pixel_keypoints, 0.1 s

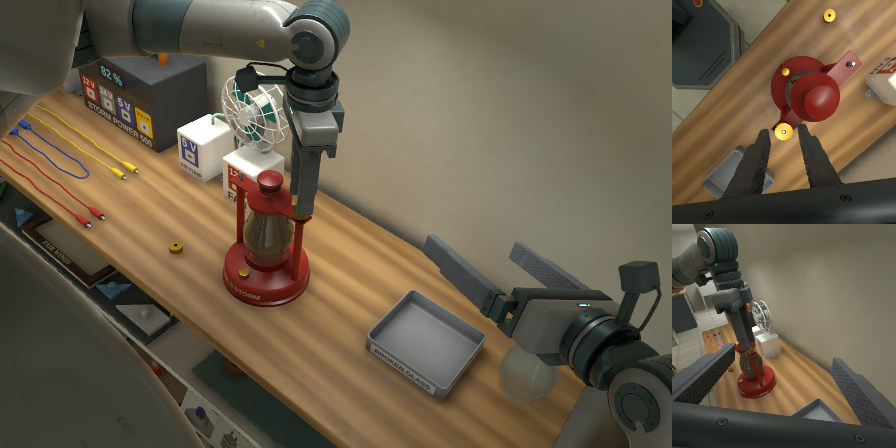R 171 33 707, -42 -45 79, 86 8 50, 128. L -52 -40 897, -11 74 67, -25 -67 70, 37. Camera 793, 11 -74 -67

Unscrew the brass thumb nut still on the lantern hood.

R712624500 L470373512464452512464489510
